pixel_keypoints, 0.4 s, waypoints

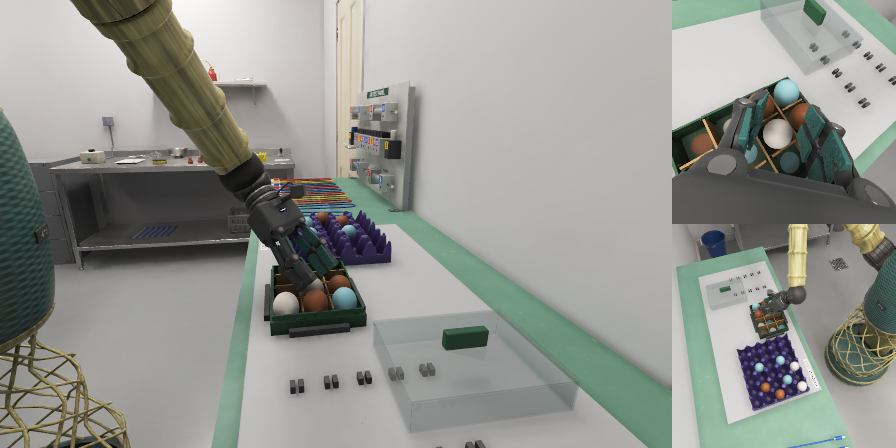R -40 82 624, 60 79 -14, -58 31 -75, 50. Base. Camera 355, 0 -95 -30

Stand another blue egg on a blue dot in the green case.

R436443548485505569466524565 B500500500
